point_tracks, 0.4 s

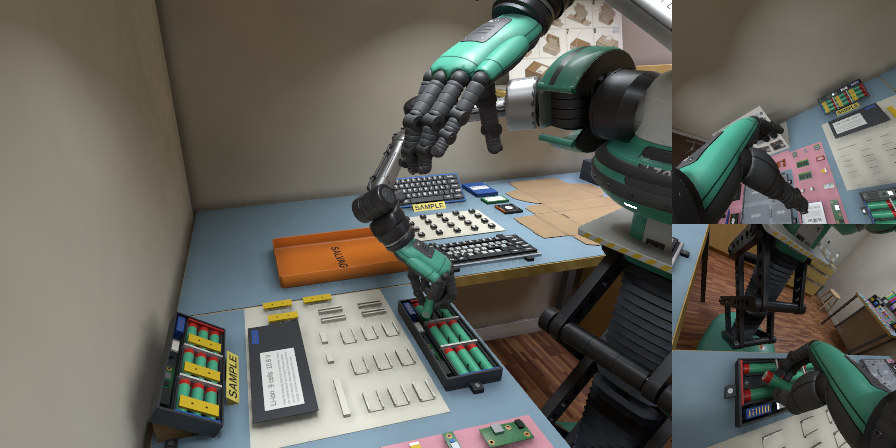R 180 145 816, 5 89 45, 93 12 -36, 13, tips 14 33 124, 24 61 125, 6 61 125, -10 43 56, -22 42 51. L 129 -80 467, 3 91 41, 90 -20 39, 96, tips 15 12 123, 21 -106 124, 4 -106 125, -13 -107 122, -28 -104 102. Base. Camera 531, -3 -91 -41
0: (431.9, 244.1, 0.763)
1: (420.2, 297.1, 0.822)
2: (437.6, 300.4, 0.810)
3: (0.014, 0.033, 0.124)
4: (0.024, 0.061, 0.125)
5: (0.006, 0.061, 0.125)
6: (-0.010, 0.043, 0.056)
7: (-0.022, 0.042, 0.051)
10: (464.0, 29.1, 0.417)
11: (493.1, 142.7, 0.489)
12: (409.1, 157.0, 0.444)
13: (0.015, 0.012, 0.123)
14: (0.021, -0.106, 0.124)
15: (0.004, -0.106, 0.125)
16: (-0.013, -0.107, 0.122)
17: (-0.028, -0.104, 0.102)
base: (0.000, 0.000, 0.000)

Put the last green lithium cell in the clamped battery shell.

0: (439.0, 243.3, 0.781)
1: (428.1, 296.0, 0.837)
2: (437.8, 294.8, 0.840)
3: (0.015, 0.046, 0.120)
4: (0.023, 0.055, 0.124)
5: (0.006, 0.055, 0.123)
6: (-0.011, 0.043, 0.055)
7: (-0.021, 0.042, 0.051)
10: (464.3, 29.3, 0.417)
11: (493.4, 142.9, 0.489)
12: (409.4, 157.2, 0.444)
